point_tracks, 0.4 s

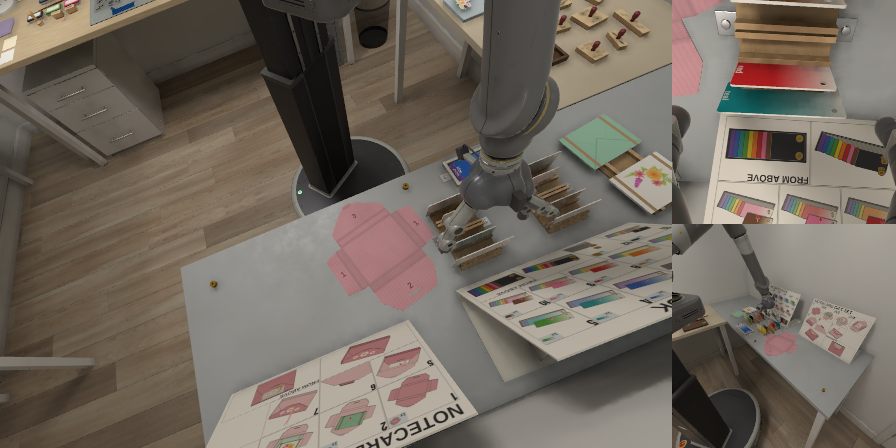R 305 9 617, 24 61 75, 92 -38 1, 152, tips 0 -89 176, 30 125 157, 0 87 178, -30 124 158. Base. Camera 1516, -16 -41 -90
0: (493.0, 185.8, 0.527)
1: (445.5, 243.3, 0.616)
2: (522.6, 211.1, 0.619)
3: (0.000, -0.089, 0.176)
4: (0.030, 0.125, 0.157)
5: (0.000, 0.087, 0.178)
6: (-0.030, 0.124, 0.158)
base: (0.000, 0.000, 0.000)

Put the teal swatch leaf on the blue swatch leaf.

0: (490.7, 186.8, 0.533)
1: (445.3, 245.3, 0.619)
2: (521.9, 213.1, 0.622)
3: (0.000, -0.088, 0.176)
4: (0.030, 0.124, 0.157)
5: (0.000, 0.086, 0.178)
6: (-0.030, 0.126, 0.156)
